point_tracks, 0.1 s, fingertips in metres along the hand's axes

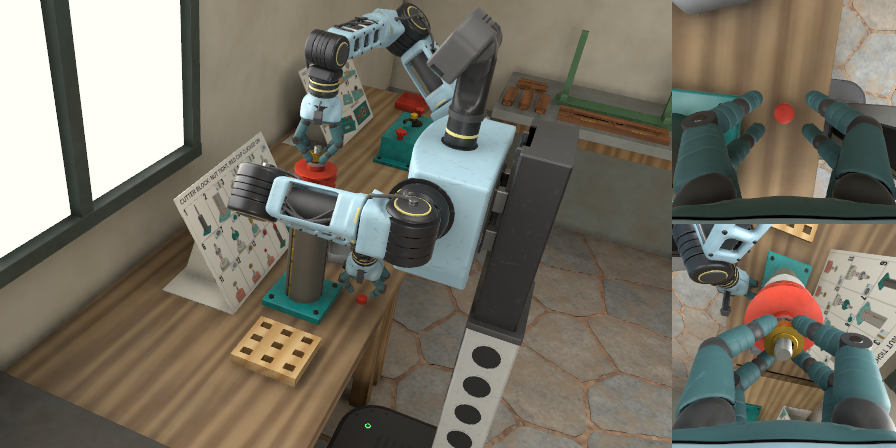R -39 -147 1287, -10 84 53, -99 -13 1, 12, tips 20 -13 129, 19 15 130, -19 14 130, -19 -14 130. L 68 146 1478, 2 56 83, 96 23 -18, 39, tips 19 27 131, 19 -27 131, -19 -28 131, -19 27 131. Base. Camera 954, 11 -84 -53
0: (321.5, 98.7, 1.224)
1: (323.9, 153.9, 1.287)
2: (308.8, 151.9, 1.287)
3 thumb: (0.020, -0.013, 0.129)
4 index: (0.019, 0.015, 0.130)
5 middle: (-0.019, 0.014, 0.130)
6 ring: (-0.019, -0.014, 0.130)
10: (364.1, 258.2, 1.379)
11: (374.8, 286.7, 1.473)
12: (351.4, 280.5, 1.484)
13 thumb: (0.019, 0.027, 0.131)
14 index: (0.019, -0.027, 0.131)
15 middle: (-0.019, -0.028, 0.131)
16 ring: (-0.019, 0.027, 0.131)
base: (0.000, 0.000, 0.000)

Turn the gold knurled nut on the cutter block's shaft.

0: (321.7, 99.0, 1.223)
1: (321.0, 154.3, 1.284)
2: (312.1, 152.2, 1.289)
3 thumb: (0.018, 0.002, 0.121)
4 index: (0.019, -0.012, 0.114)
5 middle: (-0.019, -0.014, 0.114)
6 ring: (-0.019, 0.014, 0.113)
10: (364.2, 258.2, 1.379)
11: (374.9, 286.7, 1.473)
12: (351.4, 280.5, 1.484)
13 thumb: (0.019, 0.028, 0.131)
16 ring: (-0.019, 0.028, 0.131)
